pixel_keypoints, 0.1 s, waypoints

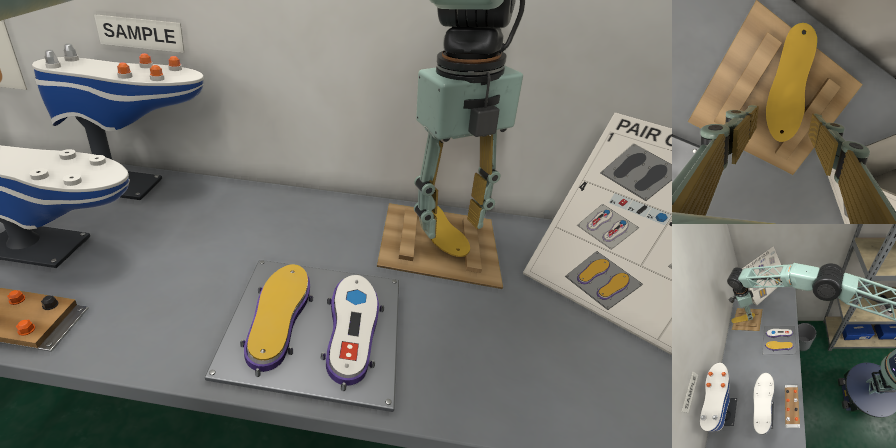R 196 -12 732, 6 82 57, 97 -19 18, 73. Camera 453, 7 -82 -56

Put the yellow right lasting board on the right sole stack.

R622412523590513521639497521
